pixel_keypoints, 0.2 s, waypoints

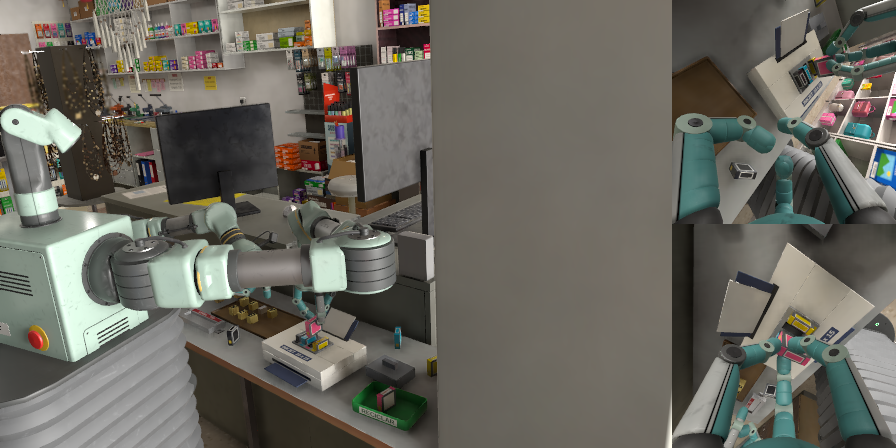R -42 208 1286, 6 88 46, -71 36 -61, 10, tips 0 -11 146, 12 7 146, -12 7 147. L -173 170 1401, 54 79 -29, 44 -56 -70, 10, tips 0 0 146, 16 -9 108, -17 -10 108. Base. Camera 699, -7 -95 -30

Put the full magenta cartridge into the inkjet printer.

R477569501485634498478640503t500509495i486494492m514492492 L406543500433596498426606502t500500500i500500500m501500501 B500500500
